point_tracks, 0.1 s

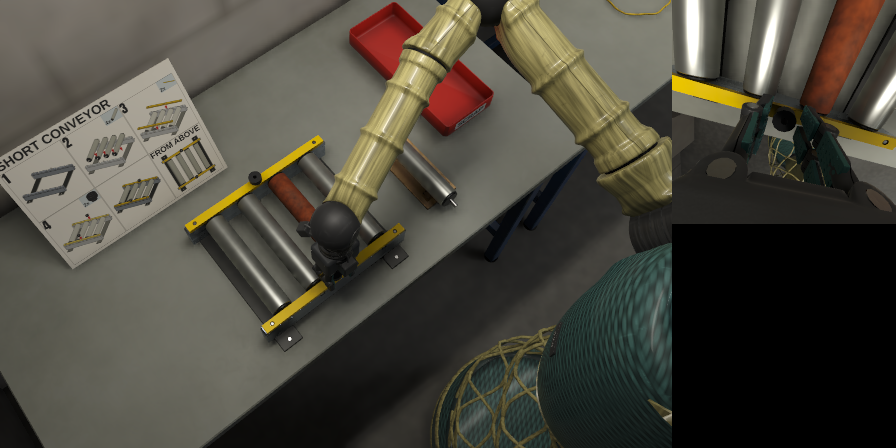R -1 97 1342, 0 41 91, 78 -57 25, 39. Base. Camera 1371, -1 -41 -91
0: (334.3, 248.4, 1.233)
1: (323.2, 278.6, 1.335)
2: (345.5, 261.9, 1.350)
base: (0.000, 0.000, 0.000)

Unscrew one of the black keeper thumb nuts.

0: (334.0, 247.9, 1.233)
1: (320.5, 273.1, 1.340)
2: (348.2, 267.0, 1.345)
